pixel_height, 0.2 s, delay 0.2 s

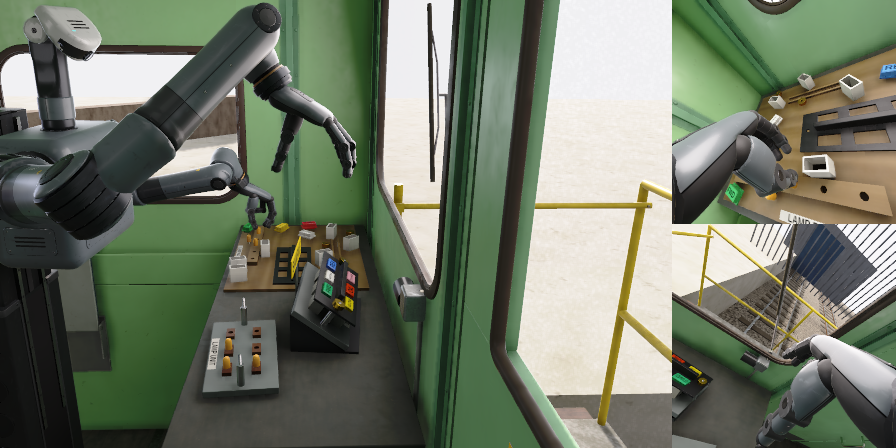R -38 210 947, 0 100 0, 100 0 -6, 96, tips 17 -13 122, 29 106 123, 6 107 125, -18 107 121. L -219 541 1636, 0 100 -1, -80 -1 -60, 23, tips 17 -27 124, 25 -67 124, 6 -67 125, -13 -40 67. Base. Camera 639, 0 31 95, 100 -1 0

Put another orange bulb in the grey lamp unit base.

R311165429 L251227077500494500499t500500500i500500500m500500500r500500500
